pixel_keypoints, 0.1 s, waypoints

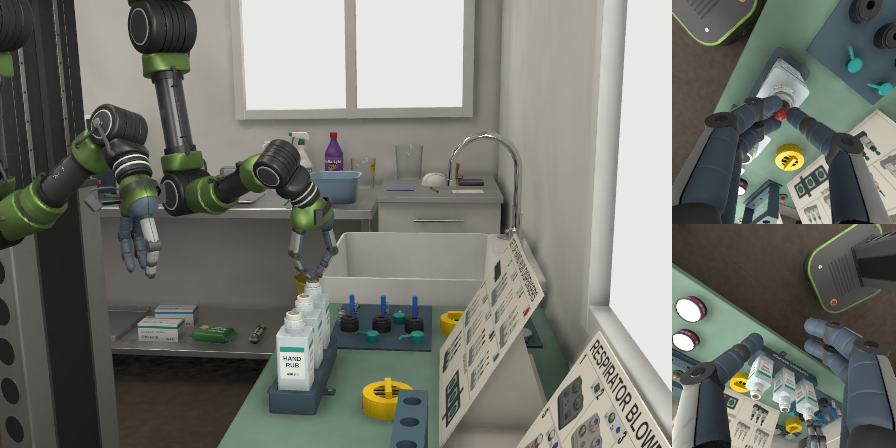R -324 69 1218, 2 98 21, -57 -16 80, 41, tips 0 -30 145, 12 29 147, -12 28 146. L -45 95 1483, 2 98 20, 93 -9 36, 4, tips 0 11 146, 12 -11 147, -12 -9 147. Base. Camera 592, -2 -98 -20

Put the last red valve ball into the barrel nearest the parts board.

R302455500315564502303554499t500500500i500499500m500500500 L476483500481567500473569501t500497498i500504498m500503499 B500500500
